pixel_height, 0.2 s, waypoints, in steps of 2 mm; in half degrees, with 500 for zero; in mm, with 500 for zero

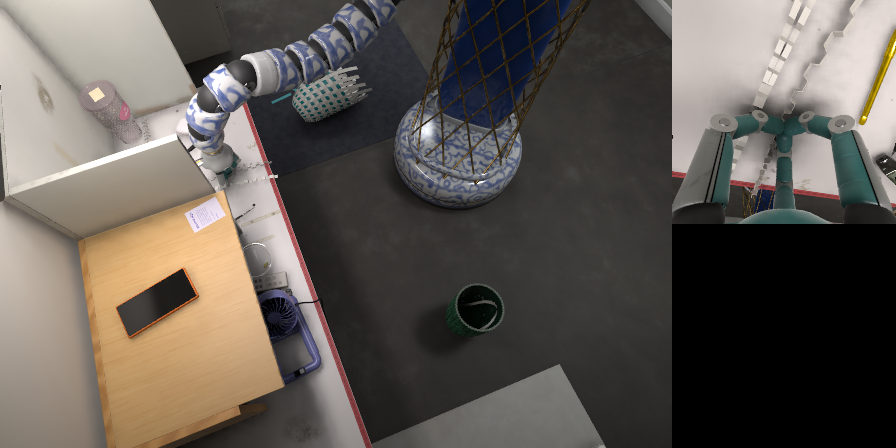R -372 1071 599, -7 100 -1, -14 0 99, 0, tips 0 -8 132, 6 4 132, -7 5 132. Camera 1821, -4 92 38, 100 4 0

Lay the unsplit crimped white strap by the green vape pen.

R224174377t500503498i496497497m504497497
